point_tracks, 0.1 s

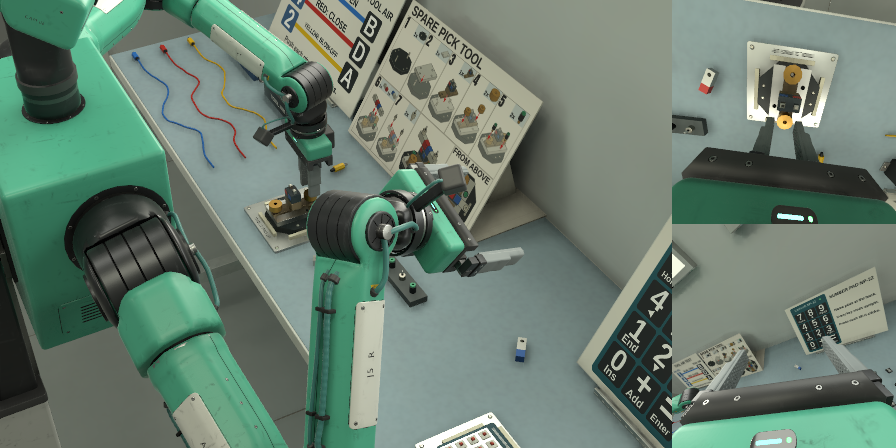R 168 -10 1204, 73 -6 68, 47 78 -43, 110. L -47 -73 1925, 2 77 64, -41 -58 71, 28. Base. Camera 2125, -2 -77 -64
0: (410.7, 220.5, 1.123)
1: (452.9, 171.0, 1.232)
2: (512.6, 258.8, 1.177)
10: (306.8, 129.0, 1.849)
11: (304.0, 176.1, 1.942)
12: (314.3, 190.6, 1.908)
base: (0.000, 0.000, 0.000)

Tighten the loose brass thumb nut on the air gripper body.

0: (411.2, 220.7, 1.123)
1: (453.3, 171.2, 1.232)
2: (513.1, 259.0, 1.177)
10: (306.9, 124.9, 1.844)
11: (299.1, 174.7, 1.932)
12: (319.4, 184.4, 1.908)
